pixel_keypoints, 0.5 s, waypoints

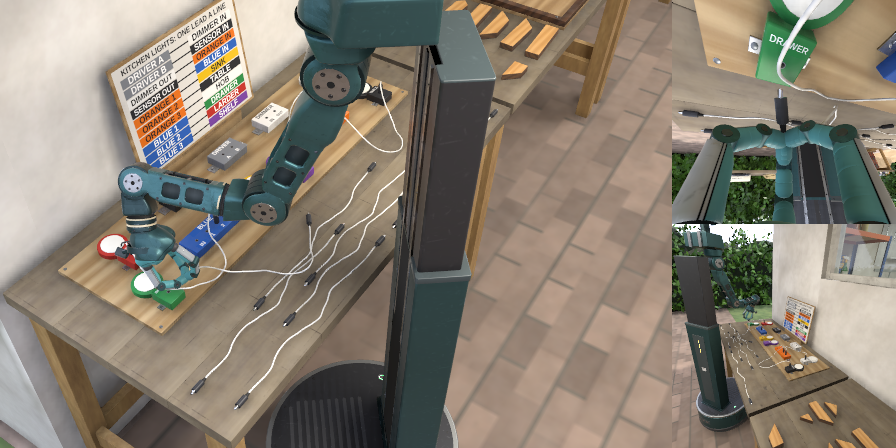R -309 117 1643, 54 65 53, 60 -74 31, 0, tips 0 -4 135, 7 4 136, -6 4 136. Base. Camera 1346, 1 -70 -71

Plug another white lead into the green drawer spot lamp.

R315530504345597501360570506t500522477i471483465m529483464 B500500500
